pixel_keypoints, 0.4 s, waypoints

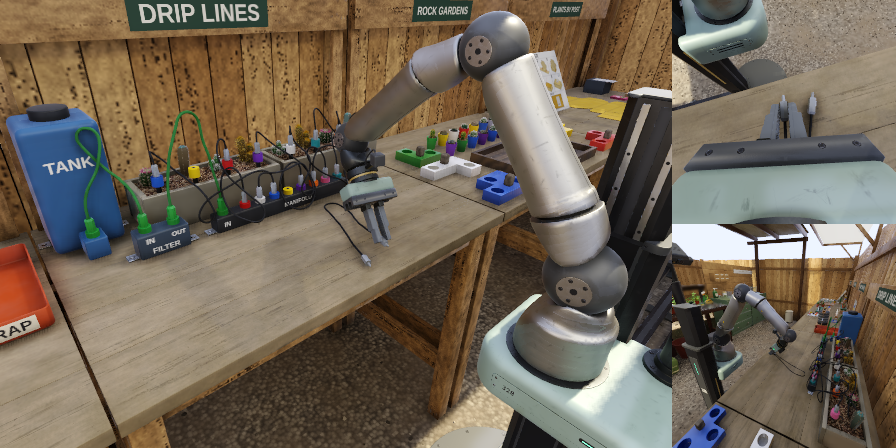R 97 26 895, 28 95 -12, -88 21 -43, 12. Camera 495, 2 -88 -48

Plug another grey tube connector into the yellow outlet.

R513402493521481538514484542
